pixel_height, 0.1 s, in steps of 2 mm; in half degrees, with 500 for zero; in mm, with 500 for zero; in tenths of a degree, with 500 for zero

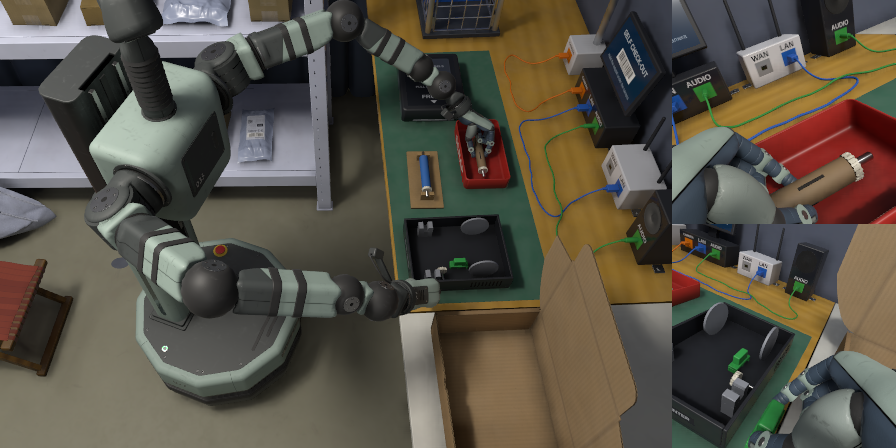R 150 1106 594, -3 85 53, 100 1 3, 15, tips 13 20 105, 13 58 106, 5 38 53, -9 36 47. L 350 1195 1023, 6 85 -53, -100 6 -1, 9, tips 13 -23 104, 13 -52 106, 6 -37 53, -8 -37 47. Base. Camera 1995, -1 83 56, 100 2 0

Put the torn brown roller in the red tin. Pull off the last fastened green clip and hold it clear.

R417285444500500500485t501516496i502485495m500500500r500500500 L480152400500500500501t500501500i500499500m500500500r500500500
